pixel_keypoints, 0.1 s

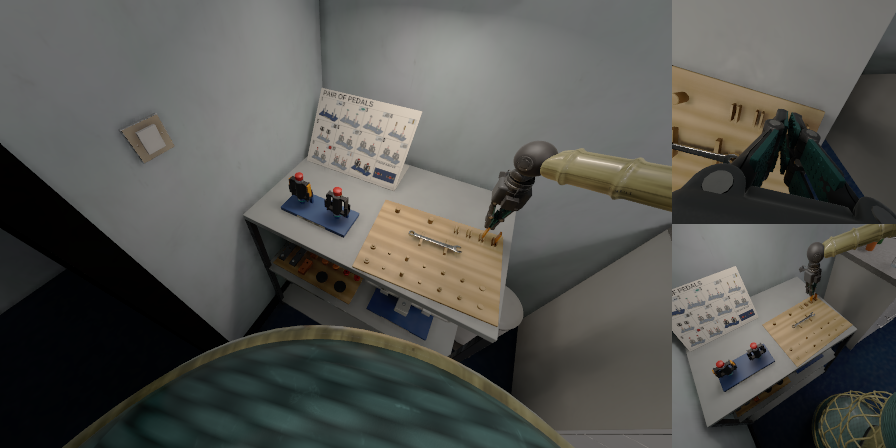R 496 -11 794, 1 65 76, 90 32 -29, 4. Camera 684, 0 -64 -76

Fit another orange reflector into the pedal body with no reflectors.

R677435460653479463658481467
